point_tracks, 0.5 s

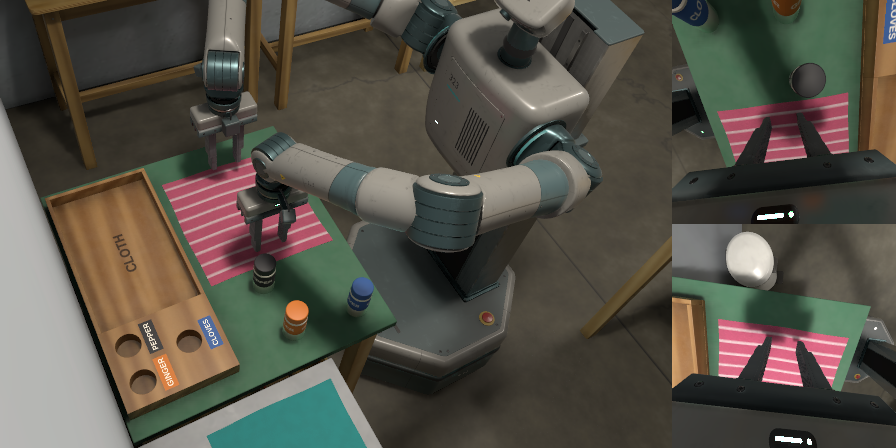R -246 -144 1485, -12 56 82, 87 -33 36, 46. L -137 31 1380, -13 57 81, -87 32 -37, 48. Camera 1212, 13 -57 -81
0: (223.2, 120.5, 1.387)
1: (209.9, 162.3, 1.473)
2: (237.5, 153.6, 1.497)
10: (271.3, 203.6, 1.282)
11: (253.1, 243.7, 1.367)
12: (283.1, 232.8, 1.392)

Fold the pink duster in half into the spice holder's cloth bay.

0: (224.1, 131.0, 1.410)
1: (210.5, 171.6, 1.496)
2: (237.8, 163.0, 1.520)
10: (271.0, 213.6, 1.306)
11: (253.3, 252.5, 1.391)
12: (282.6, 241.4, 1.416)
